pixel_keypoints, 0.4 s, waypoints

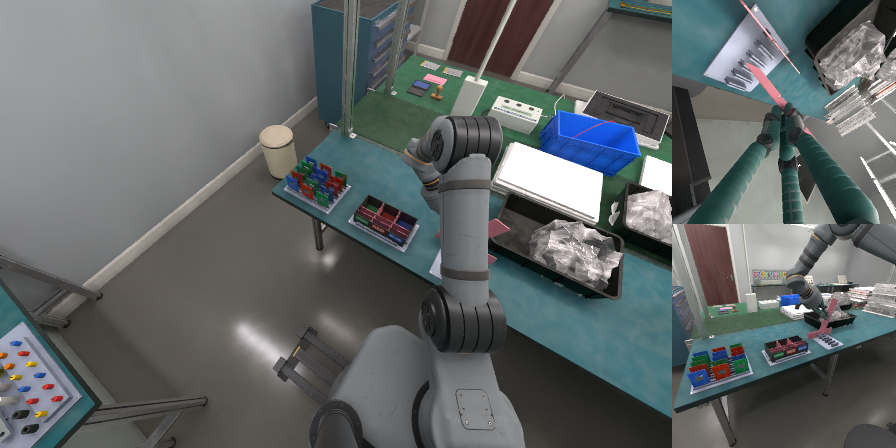R 397 29 757, 61 71 36, 55 -70 45, 7. Base. Camera 1584, 0 -54 -84

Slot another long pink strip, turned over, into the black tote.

R596443485596490540598484534 B500500500
